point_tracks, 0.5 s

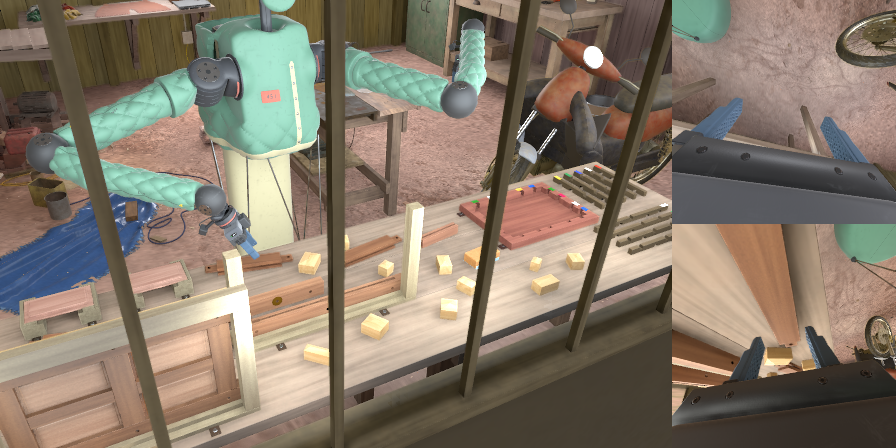R -246 73 1702, 49 67 55, -22 -52 83, 58. L 521 -559 2286, 0 84 54, 86 -27 43, 110. Base. Camera 1038, 0 -84 -54
0: (228.4, 220.2, 1.635)
1: (253.8, 254.8, 1.670)
2: (251.0, 240.3, 1.734)
10: (468.9, 53.0, 2.221)
11: (477.5, 80.4, 2.314)
12: (452.6, 86.0, 2.258)
base: (0.000, 0.000, 0.000)

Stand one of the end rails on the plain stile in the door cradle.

0: (229.8, 228.1, 1.651)
1: (255.0, 262.2, 1.685)
2: (252.2, 247.5, 1.749)
10: (468.9, 53.0, 2.222)
11: (477.5, 80.4, 2.314)
12: (452.6, 85.9, 2.258)
